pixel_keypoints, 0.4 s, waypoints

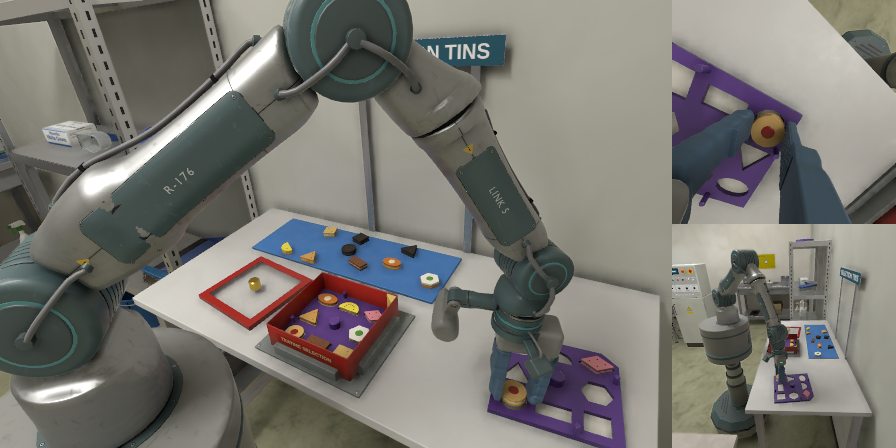R 267 266 667, 3 87 49, -97 -9 22, 39. Base. Camera 611, -11 -87 -48

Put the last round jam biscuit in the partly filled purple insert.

R675667506680752506645743505 B500500500
